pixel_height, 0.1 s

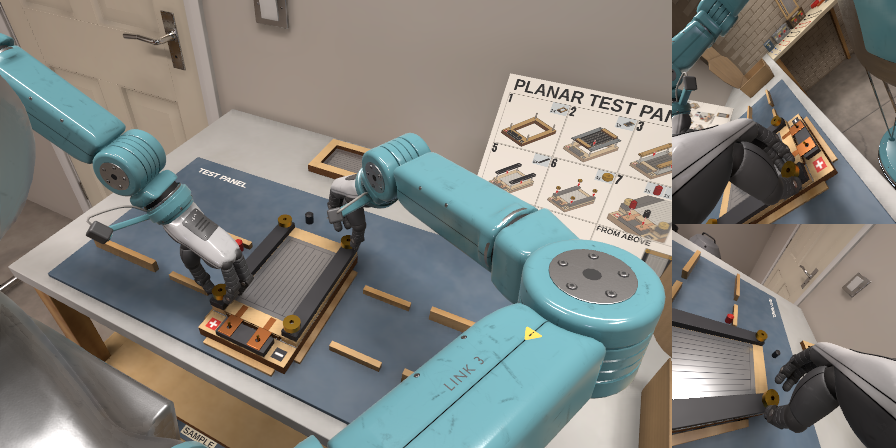R 22 528 566, 0 100 0, -38 0 92, 31, tips 15 24 124, 24 70 125, 6 70 126. L -172 545 459, 0 100 0, -94 0 33, 18, tips 16 -30 124, 24 -63 125, 6 -62 125. Base. Camera 614, 0 67 74, 100 0 0

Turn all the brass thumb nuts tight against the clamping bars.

R348231086500478500501t499501500i500500500m500500500 L219288069500522500485t500493498i499505499m500502499 B500500500
